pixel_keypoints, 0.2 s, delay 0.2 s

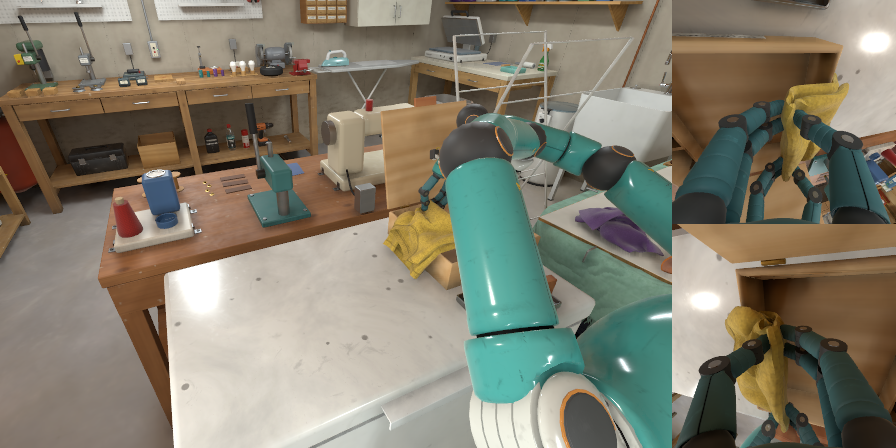R 253 -48 940, -28 83 49, 87 0 50, 5, tips 0 -20 145, 12 2 145, -12 2 145. L 305 10 846, -32 75 58, -88 -1 -47, 4, tips 0 16 146, 12 -5 147, -12 -3 148. Base. Camera 1424, 0 -85 -53

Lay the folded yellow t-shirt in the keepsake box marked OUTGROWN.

R617412515596473514601474509t500523490i500485492m500486492 L660448513629506516633507511t500475488i500518491m500520489 B500500500
